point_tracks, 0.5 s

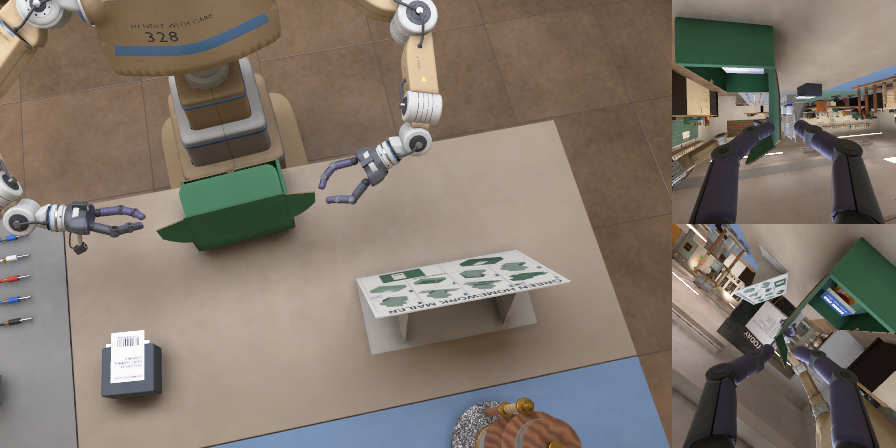R -441 -7 1392, 98 3 19, -15 -51 85, 22, tips 0 -19 146, 0 19 146. L -19 -76 1460, -84 50 22, 44 85 -29, 22, tips 0 20 146, 0 -19 147. Base. Camera 1545, 1 -33 -94
0: (79.0, 218.1, 1.368)
1: (135.1, 224.9, 1.374)
2: (137.4, 215.3, 1.409)
3: (0.000, -0.019, 0.146)
4: (0.000, 0.019, 0.146)
10: (370.8, 163.6, 1.434)
11: (330.9, 198.1, 1.454)
12: (323.1, 183.1, 1.466)
13: (0.000, 0.020, 0.146)
14: (0.000, -0.019, 0.147)
base: (0.000, 0.000, 0.000)

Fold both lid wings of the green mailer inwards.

0: (81.7, 228.2, 1.371)
1: (138.6, 240.1, 1.401)
2: (139.4, 223.9, 1.421)
3: (0.000, -0.018, 0.146)
4: (0.000, 0.020, 0.146)
10: (368.9, 164.1, 1.434)
11: (329.0, 198.6, 1.454)
12: (321.2, 183.5, 1.466)
13: (0.000, 0.019, 0.147)
